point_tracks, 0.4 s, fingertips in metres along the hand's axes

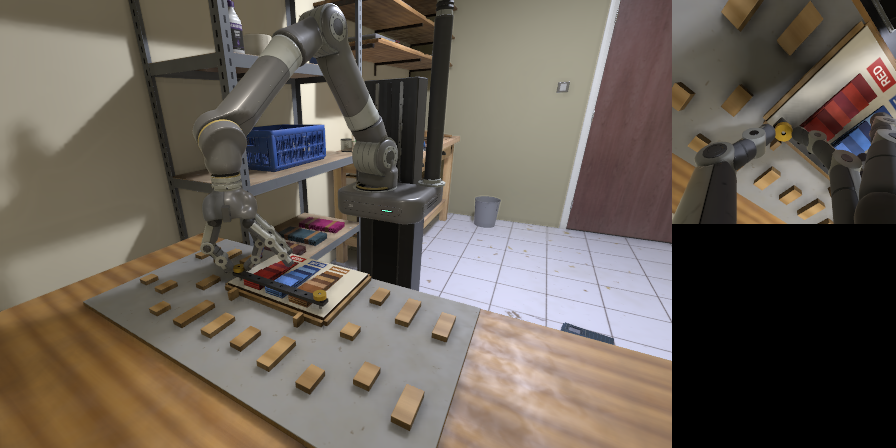R -225 88 733, 2 94 35, 98 -9 16, 21, tips 0 -24 176, 30 115 165, 0 21 178, -30 114 165. Base. Camera 408, -3 -94 -35
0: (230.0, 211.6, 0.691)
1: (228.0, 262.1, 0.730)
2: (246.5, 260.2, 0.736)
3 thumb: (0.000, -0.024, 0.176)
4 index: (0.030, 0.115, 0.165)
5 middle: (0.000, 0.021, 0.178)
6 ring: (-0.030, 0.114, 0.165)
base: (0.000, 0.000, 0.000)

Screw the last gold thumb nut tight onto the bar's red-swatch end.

0: (230.0, 211.6, 0.691)
1: (234.0, 259.7, 0.740)
2: (240.8, 262.8, 0.725)
3 thumb: (0.000, -0.016, 0.174)
4 index: (0.030, 0.102, 0.173)
5 middle: (0.000, 0.008, 0.174)
6 ring: (-0.030, 0.101, 0.174)
